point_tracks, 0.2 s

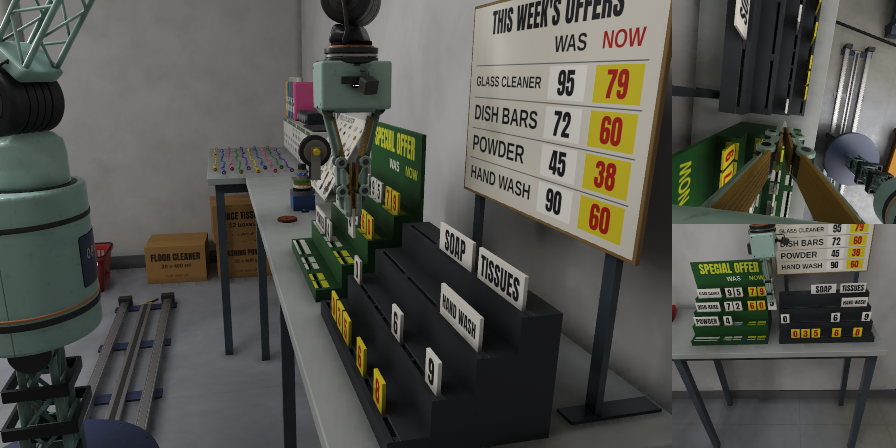R 28 -38 966, 1 97 25, -98 6 -20, 4. Camera 1245, 0 -96 -26
0: (350.5, 133.5, 0.936)
1: (357.1, 201.4, 0.968)
2: (344.1, 202.1, 0.963)

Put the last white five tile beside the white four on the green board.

0: (344.1, 131.0, 0.986)
1: (349.1, 195.6, 1.019)
2: (338.7, 196.1, 1.015)
